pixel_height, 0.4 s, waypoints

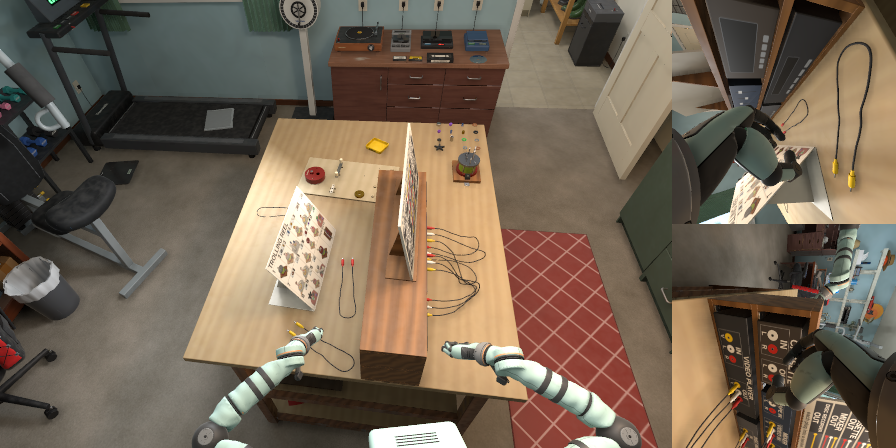R 292 1196 524, -2 71 70, -100 0 -3, 10, tips 15 24 91, 14 56 92, 5 37 62. L -172 1266 600, -32 78 54, -86 0 -52, 10, tips 15 -24 90, 14 -56 92, 6 -37 62. Base. Camera 1413, -5 76 65, 100 6 0

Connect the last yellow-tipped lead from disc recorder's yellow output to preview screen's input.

R453343217500500500501t500500500i500501499m500500500 L288323077494454495500t500500500i500499500m500500500 B500500500
